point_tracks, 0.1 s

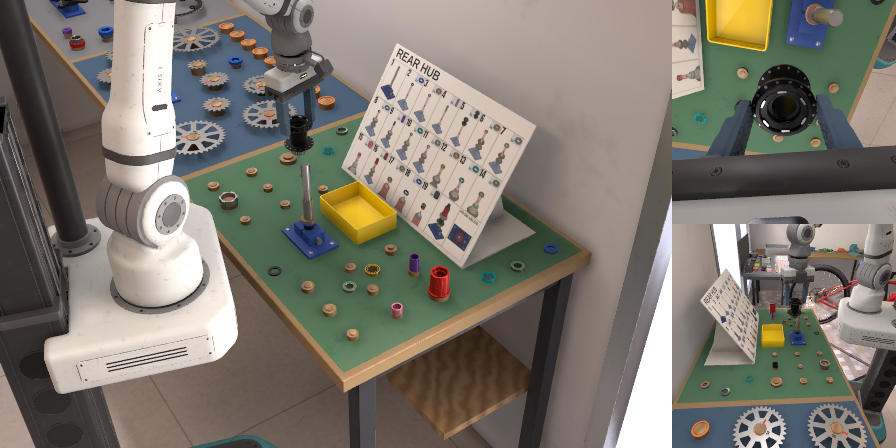R -74 -197 1561, 3 79 62, -68 47 -57, 57. Camera 1023, -3 -79 -61
0: (292.5, 64.3, 1.487)
1: (310.5, 112.9, 1.583)
2: (282.2, 129.0, 1.539)

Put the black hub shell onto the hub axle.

0: (293.9, 52.7, 1.435)
1: (310.3, 105.1, 1.527)
2: (285.4, 119.0, 1.490)
